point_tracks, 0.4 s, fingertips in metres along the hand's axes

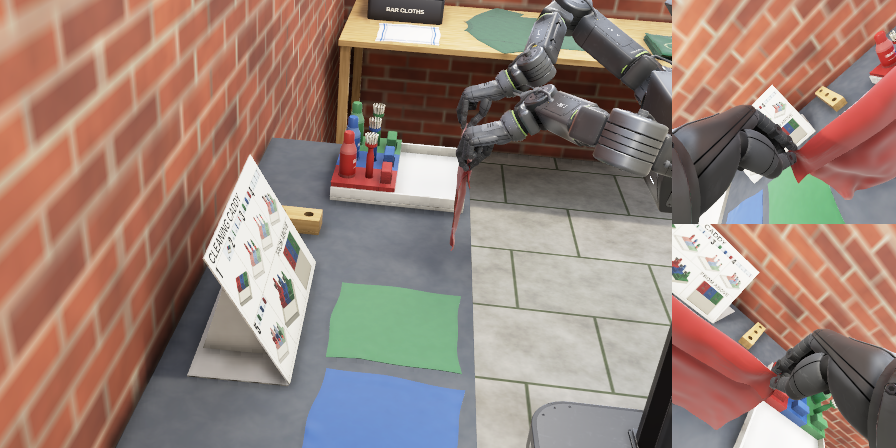R 302 -233 1847, -30 81 50, -95 -32 -4, 0, tips 14 31 104, 20 43 106, 6 41 106, -8 36 47, -18 36 43. L 273 -123 1656, -29 81 50, 95 32 4, 0, tips 13 -32 103, 20 -42 105, 4 -39 103, -8 -36 47, -18 -35 43. Base. Camera 996, 4 -87 -50
0: (485.0, 76.4, 1.787)
1: (468.8, 124.4, 1.848)
2: (460.7, 121.6, 1.847)
3 thumb: (0.014, 0.031, 0.104)
4 index: (0.020, 0.043, 0.106)
5 middle: (0.006, 0.041, 0.106)
6 ring: (-0.008, 0.036, 0.047)
7 little: (-0.018, 0.036, 0.043)
10: (488.2, 113.1, 1.595)
11: (470.2, 165.4, 1.656)
12: (461.2, 162.3, 1.655)
13 thumb: (0.013, -0.032, 0.103)
14 index: (0.020, -0.042, 0.105)
15 middle: (0.004, -0.039, 0.103)
16 ring: (-0.008, -0.036, 0.047)
17 little: (-0.018, -0.035, 0.043)
base: (0.000, 0.000, 0.000)

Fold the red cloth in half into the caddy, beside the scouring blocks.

0: (485.1, 76.7, 1.784)
1: (468.9, 124.8, 1.845)
2: (460.8, 122.0, 1.844)
3 thumb: (0.017, 0.060, 0.089)
4 index: (0.016, 0.028, 0.098)
5 middle: (0.003, 0.026, 0.096)
6 ring: (-0.009, 0.036, 0.047)
10: (488.3, 113.8, 1.593)
11: (470.2, 166.1, 1.654)
12: (461.2, 163.0, 1.653)
13 thumb: (0.016, -0.056, 0.091)
14 index: (0.015, -0.027, 0.098)
15 middle: (0.004, -0.028, 0.097)
16 ring: (-0.009, -0.036, 0.047)
17 little: (-0.018, -0.034, 0.043)
